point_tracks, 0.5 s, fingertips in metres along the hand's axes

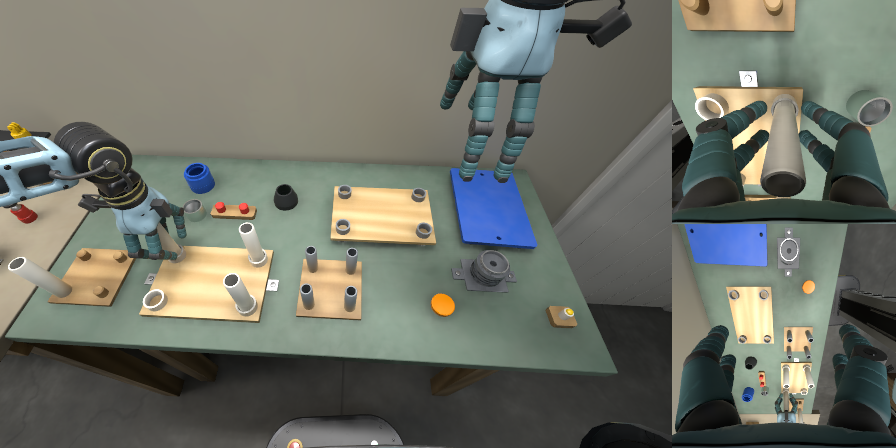R 162 -111 362, 0 60 80, -5 80 -60, 112, tips 19 -66 131, 19 66 131, -19 66 131, -19 -66 131. L -326 37 588, 0 60 80, 6 -80 60, 35, tips 19 26 131, 19 -25 131, -19 -25 131, -19 25 131. Base. Camera 556, 0 -60 -80
0: (521.3, 13.9, 0.266)
1: (460.8, 98.8, 0.401)
2: (485.3, 168.4, 0.323)
3 thumb: (0.019, -0.066, 0.131)
4 index: (0.019, 0.066, 0.131)
5 middle: (-0.019, 0.066, 0.131)
6 ring: (-0.019, -0.066, 0.131)
10: (133.1, 201.2, 0.492)
11: (171.4, 230.5, 0.605)
12: (160.4, 254.2, 0.572)
13 thumb: (0.019, 0.026, 0.131)
14 index: (0.019, -0.025, 0.131)
15 middle: (-0.019, -0.025, 0.131)
16 ring: (-0.019, 0.025, 0.131)
base: (0.000, 0.000, 0.000)

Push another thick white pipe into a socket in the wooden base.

0: (523.3, 14.0, 0.265)
1: (462.0, 99.0, 0.401)
2: (486.9, 168.8, 0.322)
10: (142.7, 214.4, 0.518)
11: (177.9, 239.9, 0.630)
12: (167.7, 263.3, 0.598)
14 index: (0.019, -0.026, 0.131)
15 middle: (-0.019, -0.024, 0.131)
